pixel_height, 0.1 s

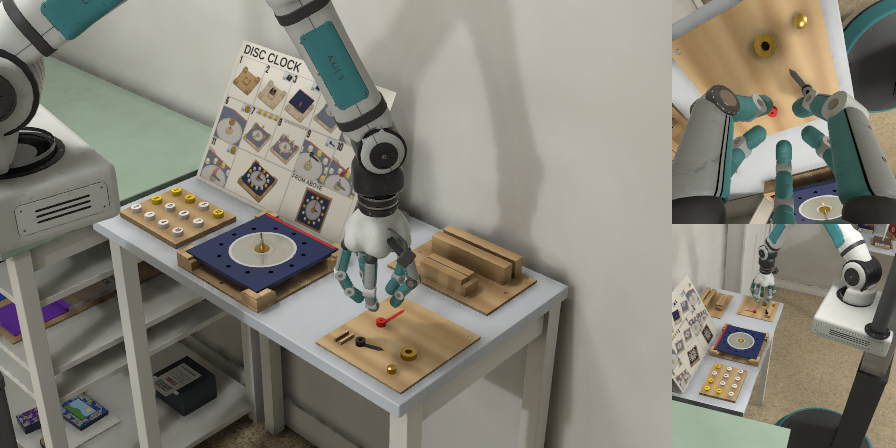R 51 837 1256, 0 100 0, -85 0 53, 41, tips 0 -31 146, 26 -8 146, 16 22 147, -16 22 146, -26 -9 147. Base. Camera 923, -1 49 87, 100 1 0

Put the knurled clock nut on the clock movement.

R391302084500496500494t500500500i497501499m498497499r502498499l503501499 B500500500
